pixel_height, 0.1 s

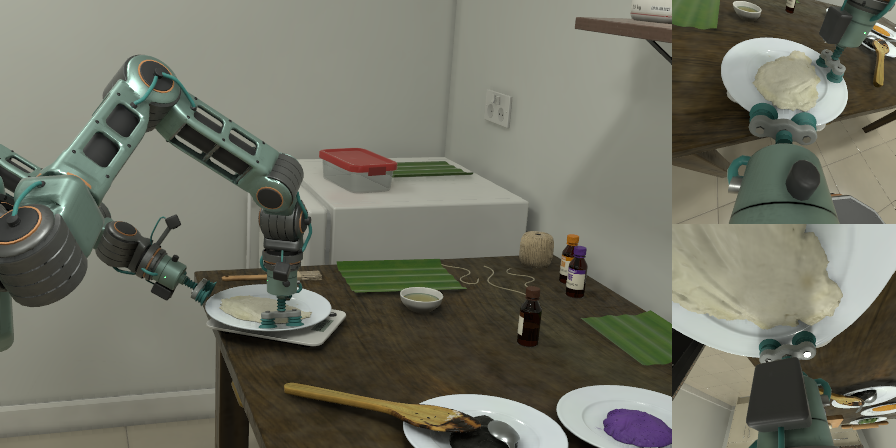R -69 605 1474, 1 100 -5, 96 1 29, 0. L -208 592 1578, 89 43 -13, -15 1 -99, 40. Camera 641, 1 27 96, 100 -4 0

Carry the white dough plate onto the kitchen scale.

R280327031496500499540 L202289055500500500500
